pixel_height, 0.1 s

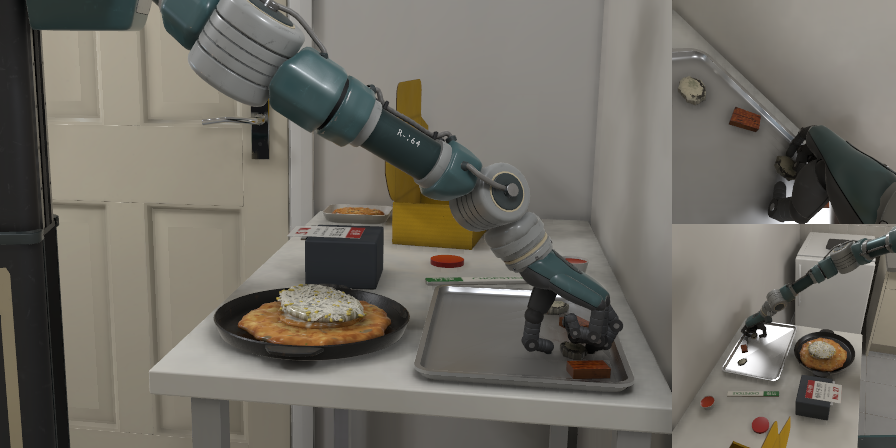R 280 369 1000, 0 100 0, 100 0 -4, 22, tips 16 21 107, 17 73 107, 6 43 74, -10 40 66, -22 39 60. Base. Camera 369, 0 20 98, 100 0 0

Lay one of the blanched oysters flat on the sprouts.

R567357000500500500497t501503499i500497500m500500500r500500500l500500500 B500500500
